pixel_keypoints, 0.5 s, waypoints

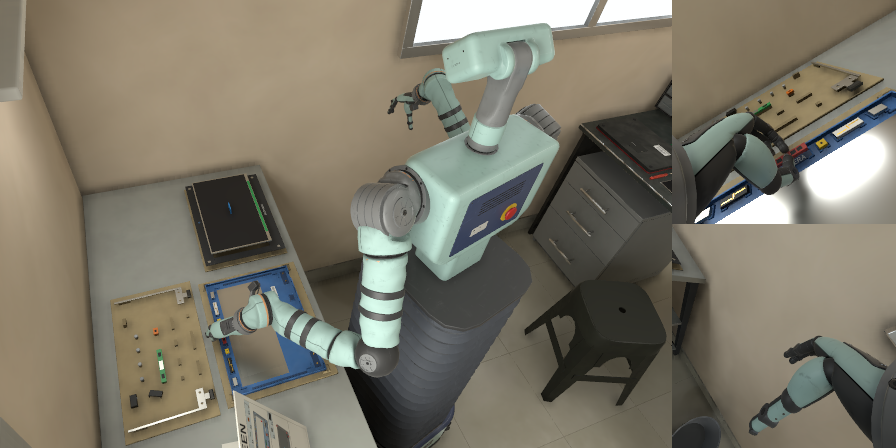R 209 -341 1626, -9 68 73, -59 -63 51, 81, tips 13 -10 103, 18 89 104, 3 90 105. L -294 282 1289, -21 41 88, 91 -23 33, 0, tips 14 -29 91, 15 -46 92, 6 -37 57. Base. Camera 2005, 9 -67 -73

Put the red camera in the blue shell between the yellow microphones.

R570294500573354500553330500 L386648506t500501500i500499500m500500500 B500500500
